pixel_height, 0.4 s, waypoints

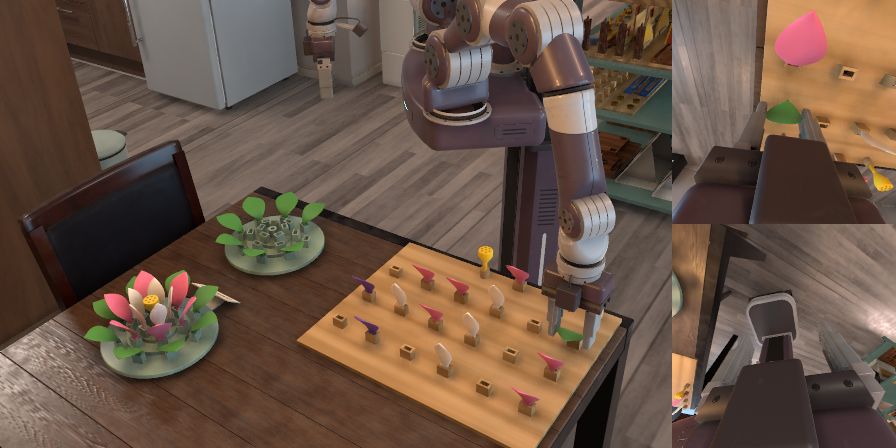R -69 660 1635, 0 100 0, 1 0 100, 94. L 324 818 904, 0 100 -1, -78 1 62, 48. Base. Camera 872, -4 54 84, 100 7 0

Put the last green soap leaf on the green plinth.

R326083212 L571328062500500500490 B500500500
